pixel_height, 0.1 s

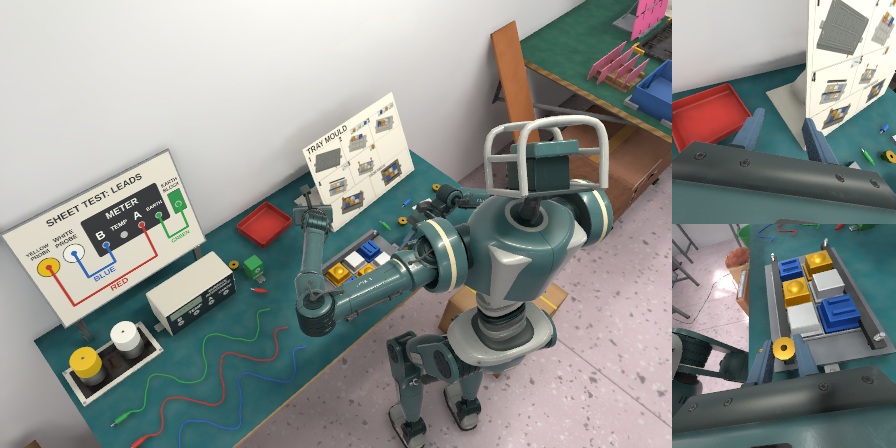R 274 1287 964, -56 63 -54, -69 0 72, 27. L -21 1223 1075, -7 57 82, 99 -2 10, 53. Base. Camera 1362, 3 77 64, 100 -4 0

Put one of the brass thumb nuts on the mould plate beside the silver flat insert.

R406252069500500500473 L310206140 B500500500
